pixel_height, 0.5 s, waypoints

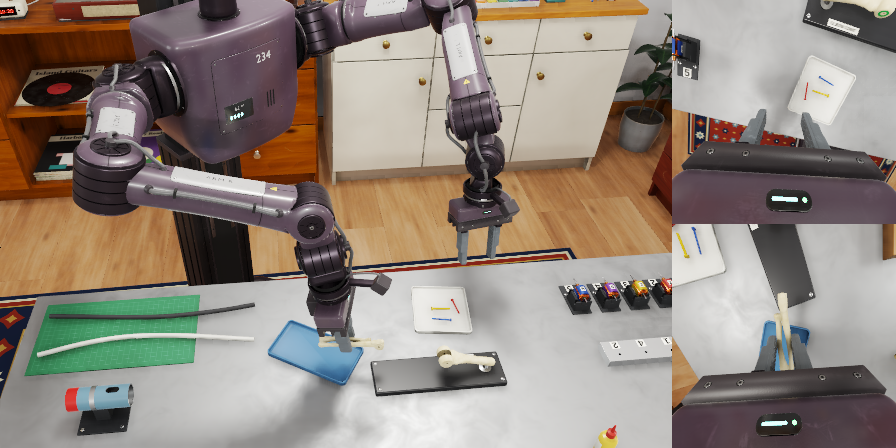R 20 852 695, 20 98 -1, -16 2 -99, 21. L 275 822 879, 4 98 -17, -96 0 -27, 50. Camera 927, 0 65 76, 100 0 0

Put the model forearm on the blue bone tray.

R313335049503530519495 L476253104500500500500
